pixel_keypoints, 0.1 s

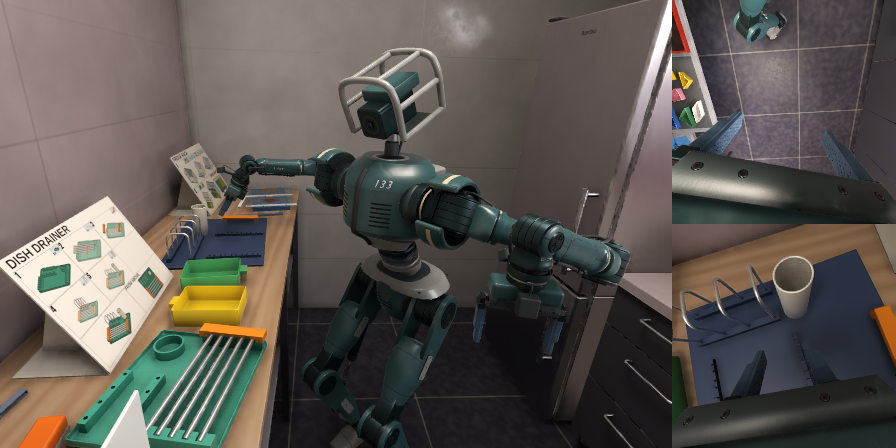R -437 -53 1457, -53 81 27, -5 -34 94, 51. L 322 212 685, -3 93 36, 97 11 -21, 110. Base. Camera 604, 3 -93 -35

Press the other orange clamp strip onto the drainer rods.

R405435535390475535393468533 L687586500 B500500500
